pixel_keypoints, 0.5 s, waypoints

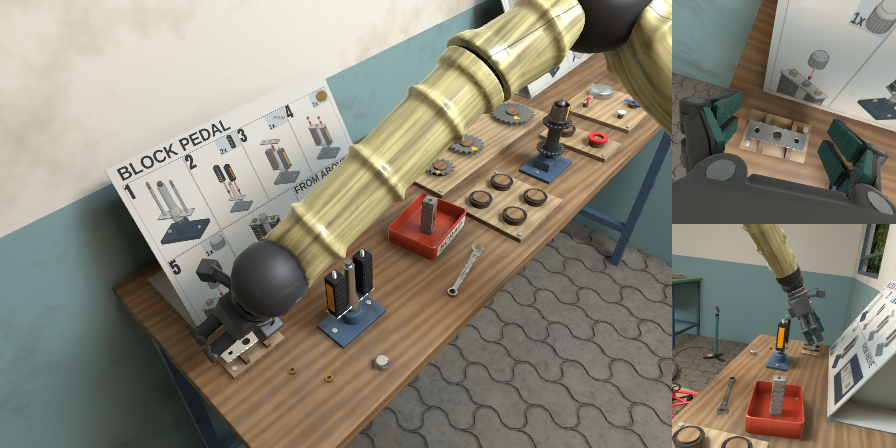R -149 151 770, -32 39 86, 71 -50 49, 104. Camera 667, -6 -75 -66

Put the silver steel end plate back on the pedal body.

R418632519371696518435623516
